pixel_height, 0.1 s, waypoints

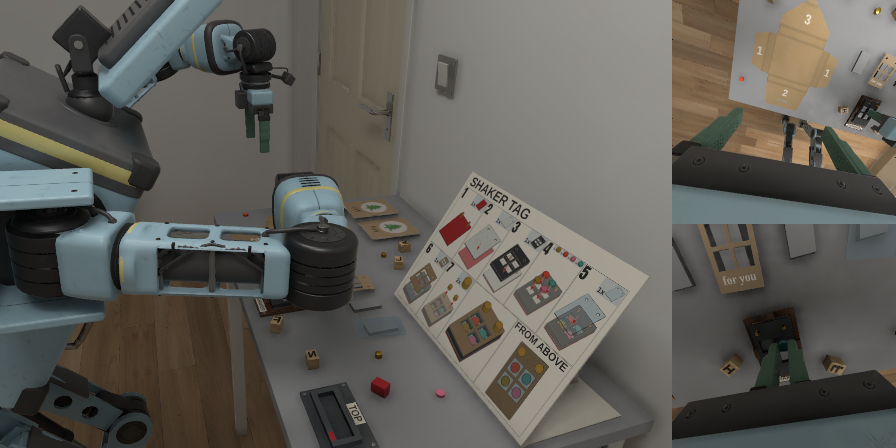R -57 582 914, 1 100 -1, 33 -1 -95, 12. L -169 366 1205, 0 100 0, 39 0 -92, 110. Base. Camera 622, 2 43 90, 100 -4 0

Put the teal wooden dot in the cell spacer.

R296289034502500501488 L256139256 B500500500
